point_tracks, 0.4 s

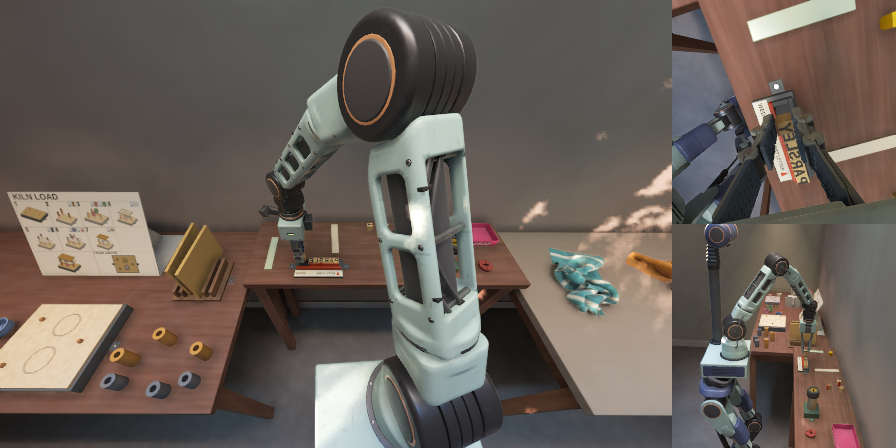R -114 94 712, 0 68 73, 1 -73 68, 21. Base. Camera 659, 0 -68 -73
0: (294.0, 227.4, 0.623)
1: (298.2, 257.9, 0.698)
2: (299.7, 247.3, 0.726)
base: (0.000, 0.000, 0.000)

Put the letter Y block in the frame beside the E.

0: (294.7, 229.6, 0.630)
1: (299.2, 256.8, 0.711)
2: (300.0, 251.6, 0.725)
